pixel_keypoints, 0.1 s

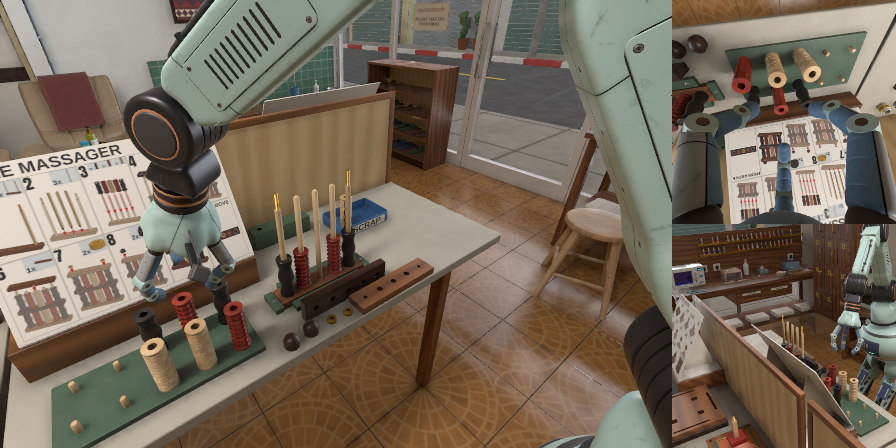R -225 76 504, -28 71 65, -96 -22 -17, 63, tips 0 -40 146, 34 20 147, -34 20 147. Base. Camera 1360, -2 -85 -53

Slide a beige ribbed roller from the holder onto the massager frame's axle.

R354540549378622541325610538t500500500i500500500m500500500 B500500500
